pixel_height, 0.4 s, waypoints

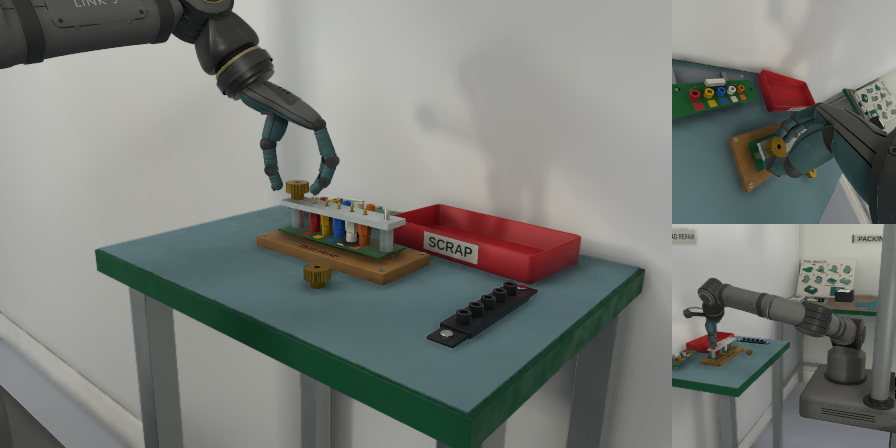R -44 133 648, -1 100 0, 98 1 -21, 33, tips 13 16 105, 20 62 105, 5 62 105. Base. Camera 206, 0 27 96, 100 0 0

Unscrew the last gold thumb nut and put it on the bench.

R297181073499589498501t500500500i500500500m500500500 B500500500
